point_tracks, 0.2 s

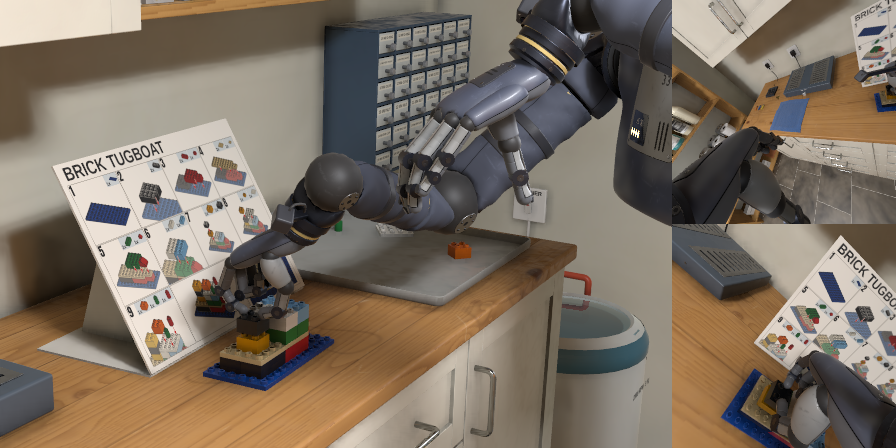R -108 126 1474, -2 96 27, -91 -13 40, 8, tips 18 31 106, 18 63 107, 7 45 63, -10 43 56, -22 42 51. L 127 -28 1088, -2 96 27, 98 -3 20, 96, tips 15 12 123, 21 -106 124, 4 -106 125, -13 -107 122, -28 -104 102. Camera 589, 2 -96 -27
0: (253.3, 230.7, 1.443)
1: (262.6, 320.1, 1.469)
2: (244.1, 316.7, 1.480)
3: (0.018, 0.031, 0.106)
4: (0.018, 0.063, 0.107)
5: (0.007, 0.045, 0.063)
6: (-0.010, 0.043, 0.056)
7: (-0.022, 0.042, 0.051)
10: (472.6, 70.3, 1.056)
11: (522.4, 192.1, 1.100)
12: (408.2, 195.4, 1.077)
13: (0.015, 0.012, 0.123)
14: (0.021, -0.106, 0.124)
15: (0.004, -0.106, 0.125)
16: (-0.013, -0.107, 0.122)
17: (-0.028, -0.104, 0.102)

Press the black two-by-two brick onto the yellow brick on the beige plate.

0: (253.3, 233.3, 1.443)
1: (260.0, 322.2, 1.471)
2: (246.7, 319.7, 1.479)
3: (0.019, 0.037, 0.103)
4: (0.019, 0.057, 0.105)
7: (-0.021, 0.042, 0.051)
10: (472.8, 70.5, 1.056)
11: (522.6, 192.3, 1.100)
12: (408.4, 195.6, 1.077)
